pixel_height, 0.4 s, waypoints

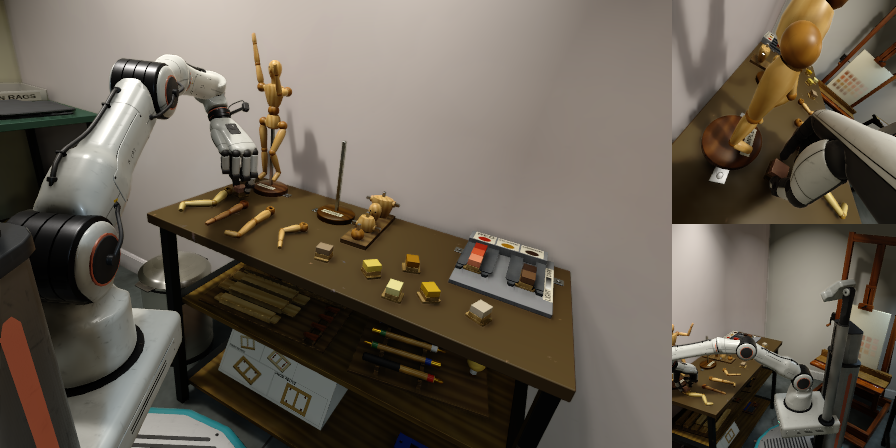R -243 414 1093, 0 100 1, 71 1 -70, 18, tips 21 40 177, 22 97 178, 9 62 105, -14 57 94, -30 56 84. Base. Camera 450, 5 43 90, 99 -11 0

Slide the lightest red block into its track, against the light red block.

R240184036500500500491t500507500i500493500m500500500r500500500l500500500
